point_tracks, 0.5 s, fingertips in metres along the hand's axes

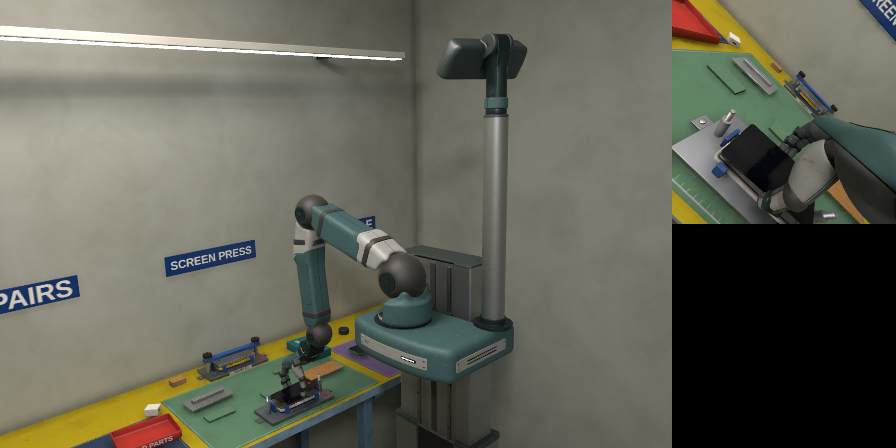R -130 509 1679, 4 98 20, -69 -12 72, 62, tips 15 6 124, 21 83 126, 4 83 125. Base. Camera 871, -4 -98 -19
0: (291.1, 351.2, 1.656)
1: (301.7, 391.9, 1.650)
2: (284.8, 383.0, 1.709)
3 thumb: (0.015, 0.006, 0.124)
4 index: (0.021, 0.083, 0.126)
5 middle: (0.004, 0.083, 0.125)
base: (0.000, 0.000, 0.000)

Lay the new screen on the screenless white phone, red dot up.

0: (291.8, 351.4, 1.656)
1: (299.6, 391.6, 1.655)
2: (286.4, 383.6, 1.705)
3 thumb: (0.015, 0.011, 0.124)
4 index: (0.021, 0.080, 0.126)
5 middle: (0.004, 0.080, 0.125)
